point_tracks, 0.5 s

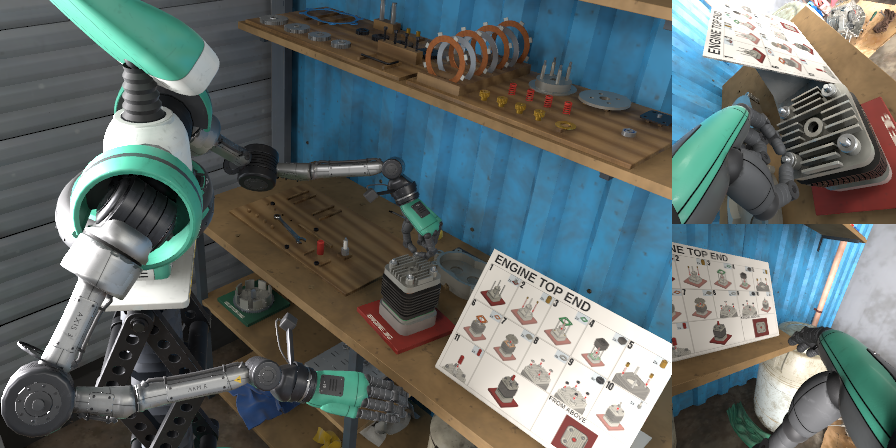R 58 317 1160, 43 53 73, 90 -16 -41, 96, tips 15 -21 118, 21 115 119, 4 116 120, -12 116 116, -28 111 97. L 199 77 1562, 0 84 54, -71 -38 59, 4, tips 17 -32 107, 18 -59 108, 7 -44 65, -10 -43 58, -21 -41 52. Base. Camera 1038, 5 -85 -52
0: (338.9, 375.9, 1.072)
1: (338.2, 401.1, 1.184)
2: (397.5, 398.3, 1.136)
3: (0.015, -0.021, 0.118)
4: (0.021, 0.115, 0.119)
5: (0.004, 0.116, 0.120)
6: (-0.012, 0.116, 0.116)
7: (-0.028, 0.111, 0.097)
10: (421.0, 212.5, 1.497)
11: (413.5, 252.6, 1.569)
12: (421.3, 256.7, 1.555)
13: (0.017, -0.032, 0.107)
14: (0.018, -0.059, 0.108)
15: (0.007, -0.044, 0.065)
16: (-0.010, -0.043, 0.058)
17: (-0.021, -0.041, 0.052)
base: (0.000, 0.000, 0.000)

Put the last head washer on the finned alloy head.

0: (338.9, 375.9, 1.072)
1: (338.3, 401.2, 1.184)
2: (397.4, 398.3, 1.136)
6: (-0.012, 0.115, 0.117)
7: (-0.028, 0.113, 0.096)
10: (421.1, 212.5, 1.497)
11: (412.8, 252.2, 1.571)
12: (422.2, 257.1, 1.553)
13: (0.017, -0.029, 0.107)
14: (0.018, -0.064, 0.107)
15: (0.007, -0.044, 0.067)
16: (-0.010, -0.042, 0.059)
17: (-0.021, -0.040, 0.053)
